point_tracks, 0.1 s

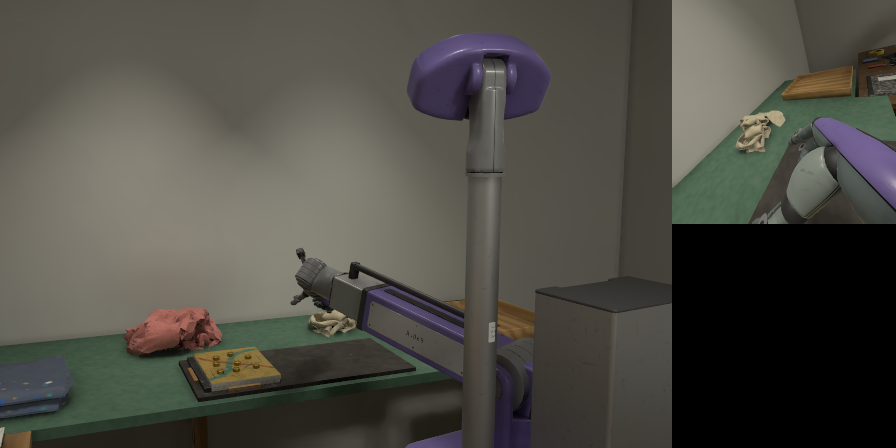R -61 210 1821, -47 49 73, 85 2 53, 65, tips 15 -10 122, 15 103 119, 6 36 87, -9 32 78, -18 32 71. Base. Camera 601, 0 -99 -12
0: (333.3, 281.3, 1.733)
1: (299.1, 300.3, 1.799)
2: (325.8, 299.2, 1.843)
3: (0.015, -0.010, 0.122)
4: (0.015, 0.103, 0.119)
5: (0.006, 0.036, 0.087)
6: (-0.009, 0.032, 0.078)
7: (-0.018, 0.032, 0.071)
base: (0.000, 0.000, 0.000)

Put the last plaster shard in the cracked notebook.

done
